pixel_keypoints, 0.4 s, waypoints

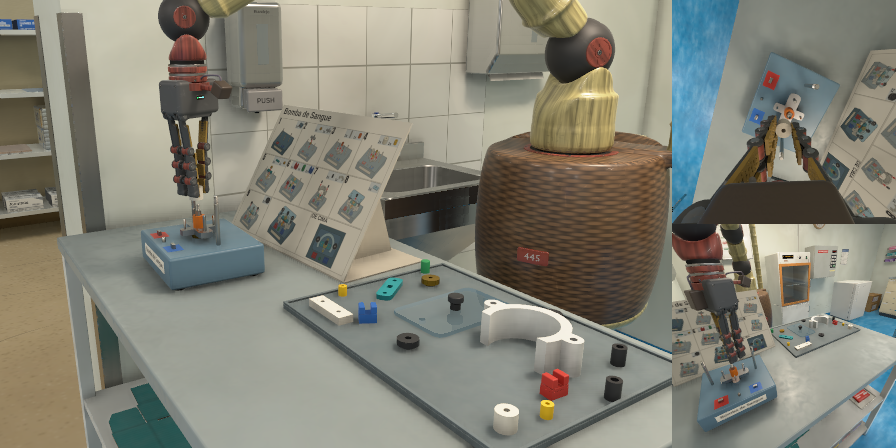R -248 -72 1110, 1 96 28, 56 -24 79, 22. Camera 401, 0 -96 -28

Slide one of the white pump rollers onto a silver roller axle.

R356342502354446505366442498
